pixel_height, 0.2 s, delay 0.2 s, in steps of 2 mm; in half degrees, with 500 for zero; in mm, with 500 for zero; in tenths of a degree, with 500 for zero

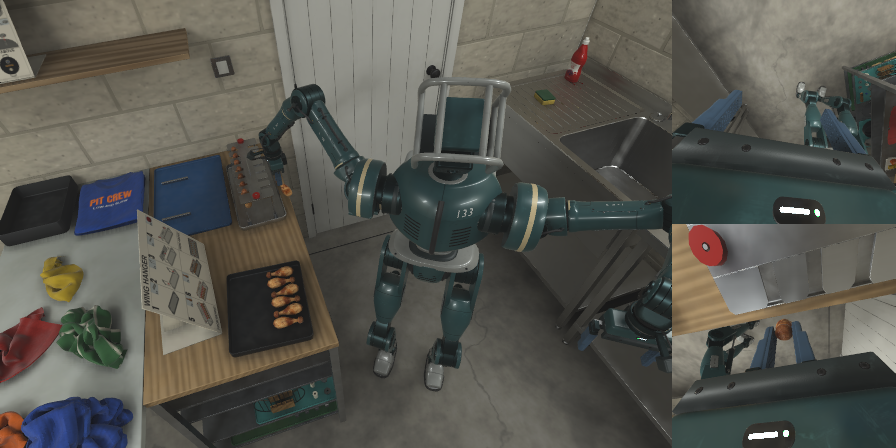R -289 1018 1192, 0 100 -1, -32 1 95, 23. L 546 827 363, 0 100 0, -95 0 31, 110. Base. Camera 1998, -4 73 68, 100 6 0

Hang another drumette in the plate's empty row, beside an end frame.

R273180491500500500499 L613351585 B500500500
